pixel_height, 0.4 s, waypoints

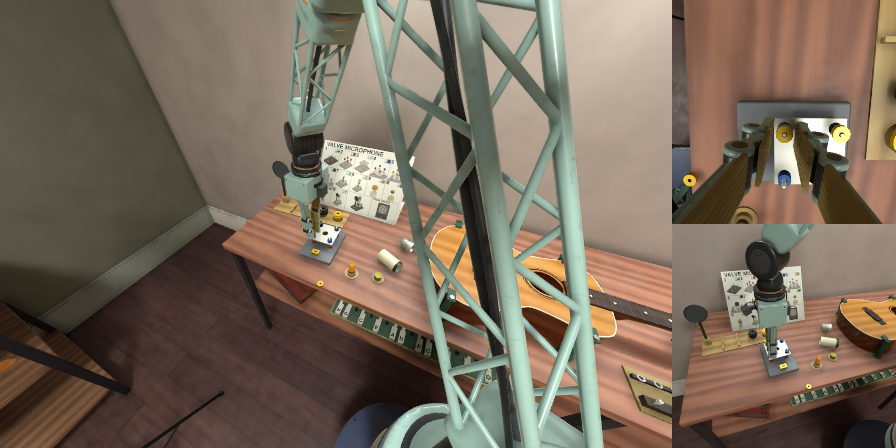R -85 564 598, 0 100 0, 50 0 86, 27. Base. Head -5 42. Camera 653, 0 67 74, 100 0 0

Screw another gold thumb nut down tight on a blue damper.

R312228089500423500500 B500500500
